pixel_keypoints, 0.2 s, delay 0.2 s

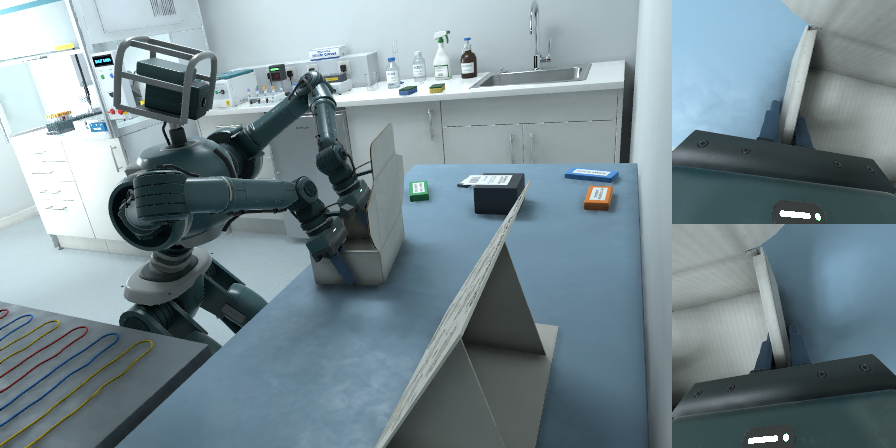R 33 111 1117, 52 83 18, -30 38 -88, 16. L 100 13 1318, 54 81 23, -29 43 -85, 14. Base. Camera 546, -15 -92 -37

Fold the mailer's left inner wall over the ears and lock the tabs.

R485512501517575500513586500 L514457505538519508540511503 B500500500
